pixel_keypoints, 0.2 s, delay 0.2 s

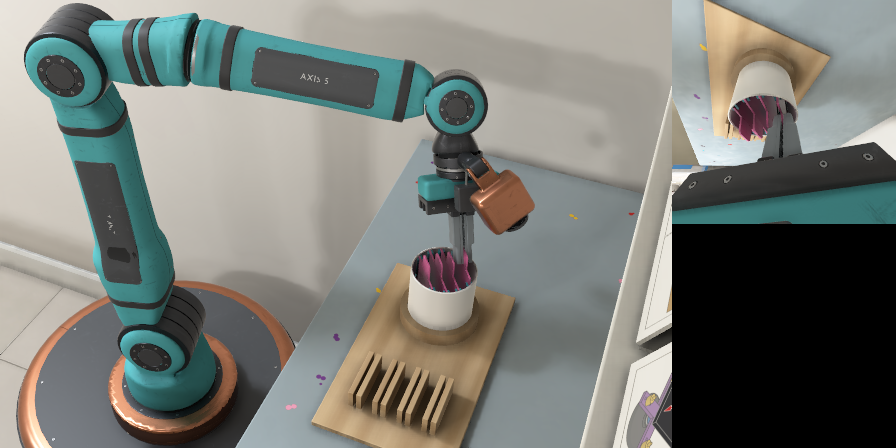R 185 44 1236, 9 95 29, 98 -13 14, 2. Camera 1869, 0 -74 -67

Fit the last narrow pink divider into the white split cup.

R620434506617553506628550506
